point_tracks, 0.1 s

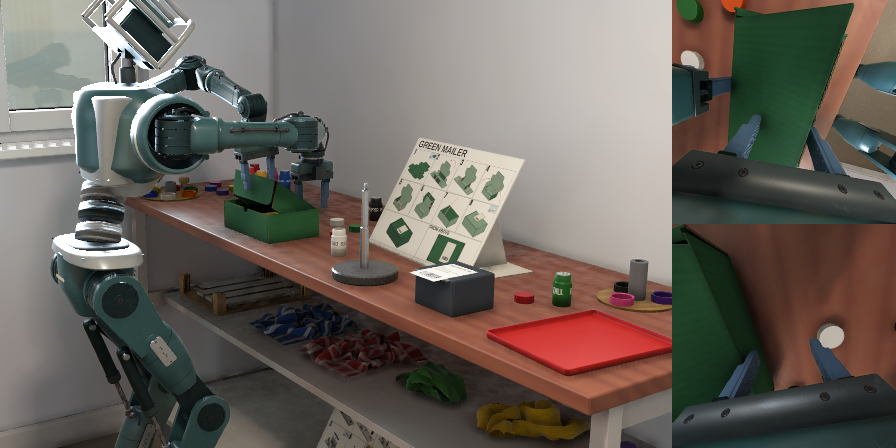R -67 -52 2560, -1 98 21, 82 -11 56, 70. L -205 -109 2484, 7 96 27, -82 21 -53, 63. Base. Camera 577, 1 -98 -22
0: (311.1, 161.0, 2.534)
1: (297.1, 205.7, 2.535)
2: (324.5, 202.4, 2.585)
10: (254.3, 138.3, 2.452)
11: (245.0, 185.4, 2.462)
12: (271.9, 179.6, 2.506)
base: (0.000, 0.000, 0.000)

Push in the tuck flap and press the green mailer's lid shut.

0: (311.1, 161.1, 2.534)
1: (297.0, 205.8, 2.535)
2: (324.4, 202.5, 2.585)
10: (255.1, 139.1, 2.454)
11: (247.7, 185.9, 2.467)
12: (272.0, 180.3, 2.507)
